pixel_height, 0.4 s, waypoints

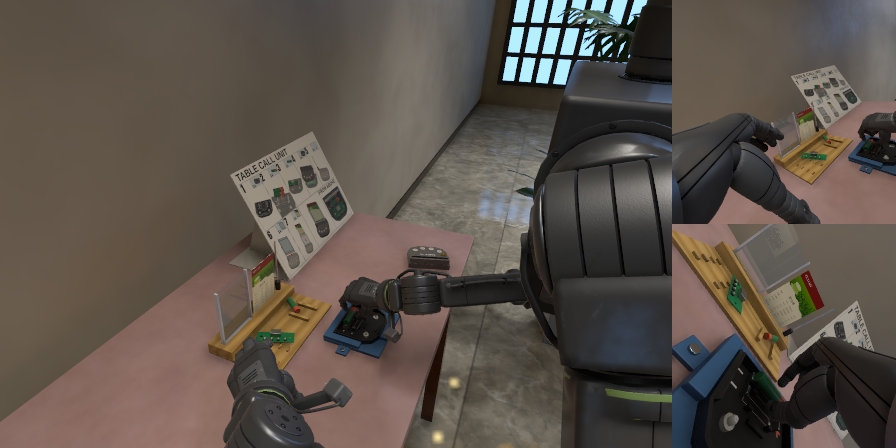R 38 595 714, -16 89 43, -85 -34 39, 10, tips 13 24 104, 13 55 105, 6 38 61, -8 34 55, -18 34 48. L -70 448 408, 22 78 58, 59 36 -72, 81, tips 13 10 103, 18 -89 104, 3 -89 105, -11 -90 102, -24 -88 86. Base. Camera 630, 0 47 88, 100 0 0

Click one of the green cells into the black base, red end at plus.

R352307044500500500499t500500500i500500500m500499502r500500500l500499501 L282373181 B500500500
